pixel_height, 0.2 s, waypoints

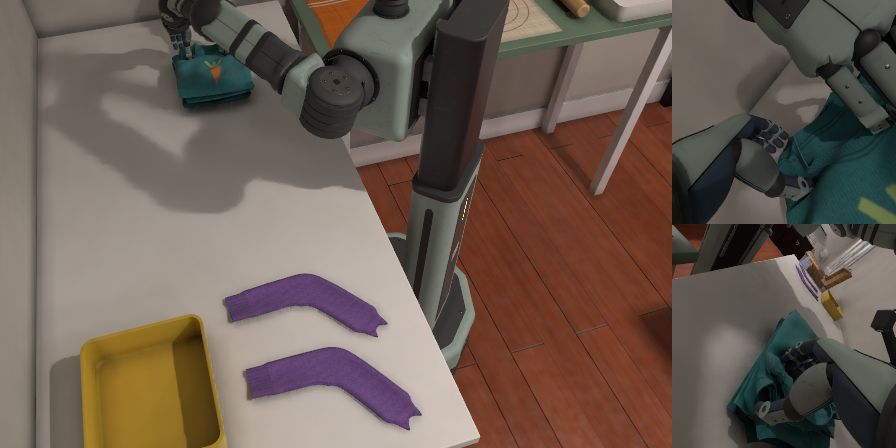R -276 939 1409, 1 100 -5, 15 -5 -99, 59, tips 13 3 104, 17 76 104, 3 74 104, -11 72 102. L -388 941 1379, 3 100 -4, 35 -5 -94, 57, tips 13 -3 104, 18 -74 105, 3 -71 106, -11 -72 103. Base. Camera 1001, 0 76 64, 100 0 0

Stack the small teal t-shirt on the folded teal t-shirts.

R230042063500500500503t500502501i500501500m500507499r500502500 L186050061500500500507t501507498i500501500m500498500r500499499 B500500500
